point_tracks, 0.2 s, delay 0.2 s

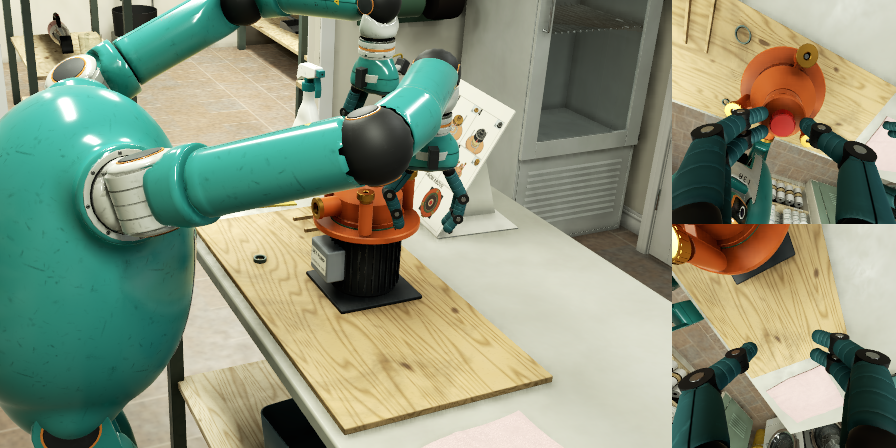R 137 -6 1437, -4 91 41, 100 1 7, 59, tips 0 -39 145, 12 38 147, -12 37 147. L 61 -141 1563, -3 91 42, 72 31 -62, 34, tips 0 26 145, 12 -25 146, -12 -25 146. Base. Camera 813, 4 -91 -42
0: (428.6, 146.4, 1.388)
1: (397.4, 219.0, 1.434)
2: (447.8, 219.4, 1.440)
3: (0.000, -0.039, 0.145)
4: (0.012, 0.038, 0.147)
5: (-0.012, 0.037, 0.147)
10: (374.5, 70.7, 1.512)
11: (383.0, 143.9, 1.546)
12: (359.3, 135.7, 1.580)
13: (0.000, 0.026, 0.145)
14: (0.012, -0.025, 0.146)
15: (-0.012, -0.025, 0.146)
base: (0.000, 0.000, 0.000)

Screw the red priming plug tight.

0: (428.7, 147.0, 1.388)
1: (397.3, 219.5, 1.435)
2: (448.1, 219.9, 1.440)
3: (0.000, -0.038, 0.145)
4: (0.012, 0.039, 0.146)
5: (-0.012, 0.038, 0.147)
10: (375.3, 70.0, 1.514)
11: (387.2, 138.8, 1.568)
12: (355.9, 139.5, 1.559)
13: (0.000, 0.026, 0.146)
14: (0.012, -0.024, 0.146)
15: (-0.012, -0.026, 0.146)
